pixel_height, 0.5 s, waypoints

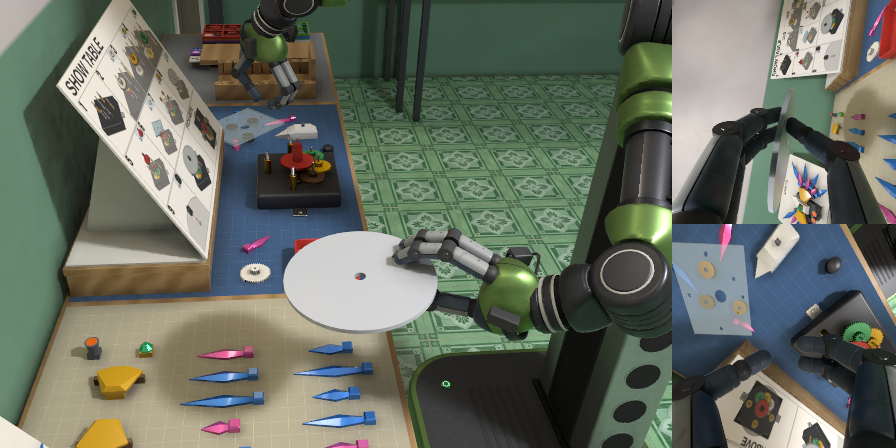R -119 513 1163, 0 100 1, 84 0 -54, 25, tips 0 -21 128, 12 21 130, -12 21 130. L 89 448 603, -91 -17 37, -16 98 7, 0, tips 0 9 144, 12 -7 146, -12 -6 146. Base. Camera 625, 1 56 83, 100 -2 0

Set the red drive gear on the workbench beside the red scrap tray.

R296133104500485500502t500499501i500500500m500501501 L407258177500500500500t500475486i500527483m500523487 B500500500
